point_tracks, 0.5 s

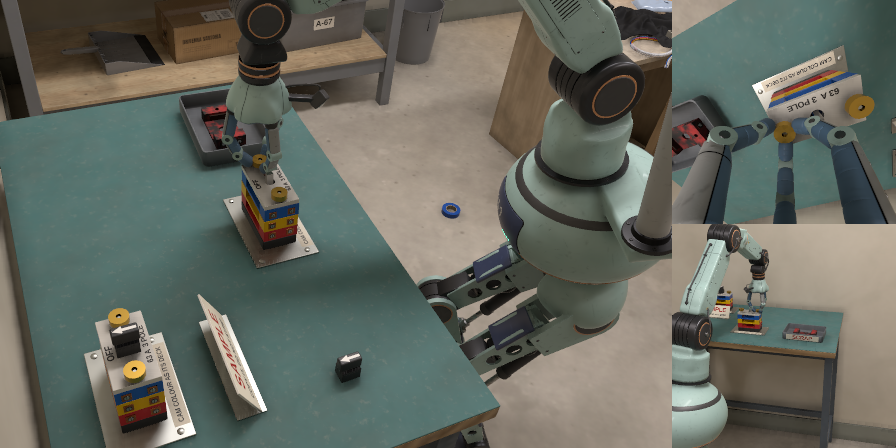R -122 -104 1112, -8 73 67, -47 57 -68, 20, tips 0 -20 147, 17 9 146, -12 9 145. Camera 796, 9 -73 -68
0: (258.1, 91.8, 1.031)
1: (264.4, 150.8, 1.126)
2: (250.5, 163.8, 1.098)
3: (0.000, -0.020, 0.147)
4: (0.017, 0.009, 0.146)
5: (-0.012, 0.009, 0.145)

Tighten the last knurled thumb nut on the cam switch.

0: (260.1, 93.7, 1.031)
1: (267.5, 160.1, 1.112)
2: (252.5, 158.2, 1.112)
3: (0.000, -0.011, 0.143)
4: (0.007, 0.002, 0.142)
5: (-0.004, 0.003, 0.140)
